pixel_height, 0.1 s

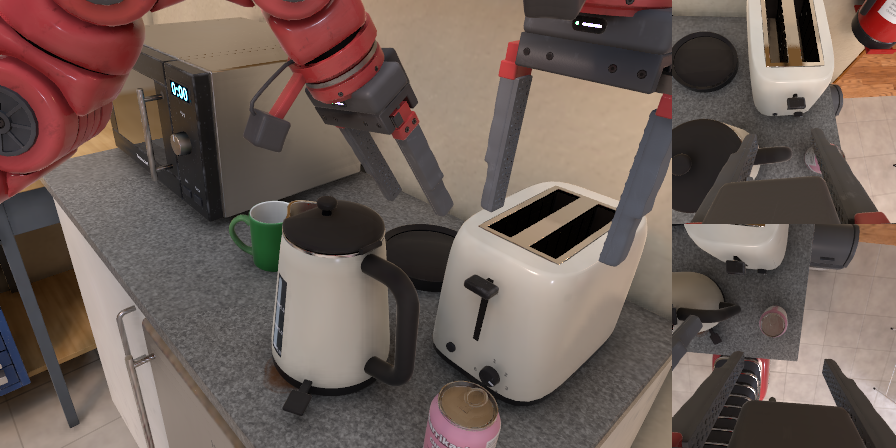R 154 167 303, 0 100 0, 65 0 -76, 80. L 79 212 424, 49 84 21, 62 -17 -76, 54. Camera 490, 1 50 86, 100 -3 0

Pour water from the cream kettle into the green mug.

R550216323500500500500 L394242256504500502500
